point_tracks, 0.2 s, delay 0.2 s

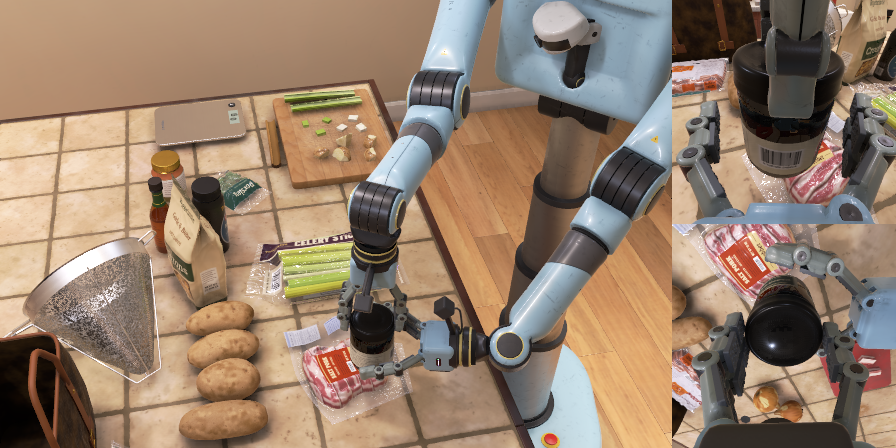R 58 153 1287, 1 76 65, 99 10 -13, 68. L 47 191 1320, -98 -2 19, 16 -65 74, 104. Camera 2062, -1 -76 -66
0: (373.5, 264.5, 1.209)
1: (344.1, 316.8, 1.292)
2: (399.3, 323.3, 1.281)
10: (438.2, 344.5, 1.297)
11: (368.7, 313.0, 1.366)
12: (358.5, 370.9, 1.274)

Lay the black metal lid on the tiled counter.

0: (373.4, 263.8, 1.208)
1: (347.0, 316.5, 1.291)
2: (396.2, 322.4, 1.281)
10: (438.1, 344.0, 1.297)
11: (366.6, 323.8, 1.347)
12: (360.6, 357.9, 1.293)
